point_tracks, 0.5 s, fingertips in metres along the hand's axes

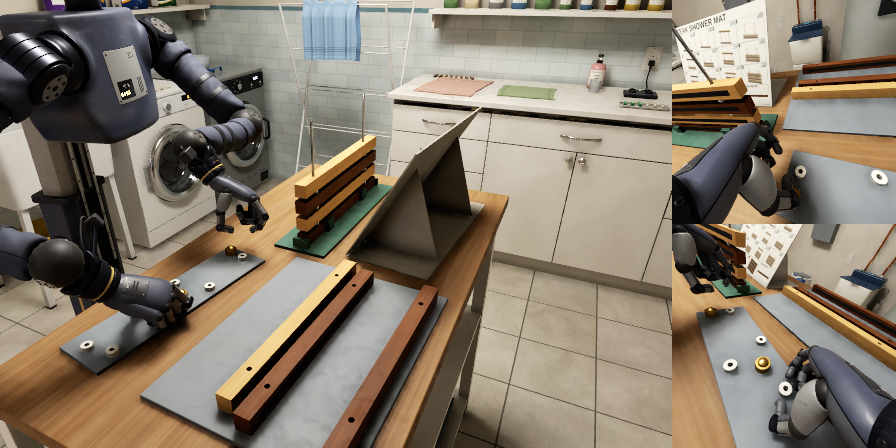R -315 167 872, -2 64 77, 100 -4 5, 19, tips 17 23 107, 17 70 108, 6 44 75, -10 40 66, -21 39 59. L -204 24 1032, 3 100 8, -100 4 -5, 19, tips 17 -23 106, 17 -71 107, 7 -44 74, -10 -40 66, -21 -39 59. Base. Camera 550, -1 -89 -46
0: (144.3, 278.3, 0.780)
1: (152.8, 314.5, 0.871)
2: (174.2, 313.5, 0.873)
3 thumb: (0.017, 0.023, 0.107)
4 index: (0.017, 0.070, 0.108)
5 middle: (0.006, 0.044, 0.075)
6 ring: (-0.010, 0.040, 0.066)
7 little: (-0.021, 0.039, 0.059)
10: (238.5, 178.5, 1.023)
11: (232.2, 234.3, 1.031)
12: (250.1, 233.6, 1.033)
13 thumb: (0.017, -0.023, 0.106)
14 index: (0.017, -0.071, 0.107)
15 middle: (0.007, -0.044, 0.074)
16 ring: (-0.010, -0.040, 0.066)
17 little: (-0.021, -0.039, 0.059)
base: (0.000, 0.000, 0.000)

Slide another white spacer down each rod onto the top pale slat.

0: (144.3, 278.6, 0.780)
1: (152.8, 314.7, 0.872)
2: (174.4, 313.7, 0.874)
4 index: (0.017, 0.070, 0.107)
5 middle: (0.006, 0.044, 0.074)
6 ring: (-0.011, 0.040, 0.066)
10: (238.8, 193.8, 1.022)
11: (232.5, 249.5, 1.030)
12: (250.6, 248.8, 1.031)
14 index: (0.017, -0.071, 0.108)
16 ring: (-0.010, -0.040, 0.065)
